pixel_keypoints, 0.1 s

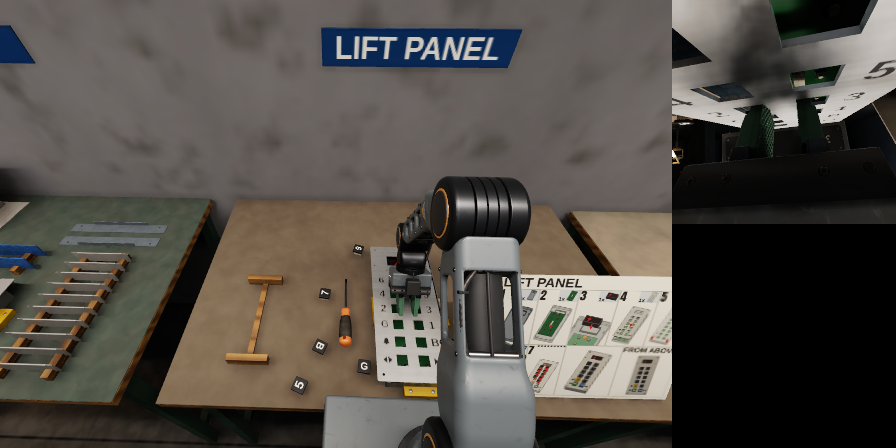R 182 216 754, -3 98 19, 100 3 -2, 25. Base. Camera 758, 0 -70 -72

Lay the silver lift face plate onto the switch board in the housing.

R579559502572625502579626503 B500500500
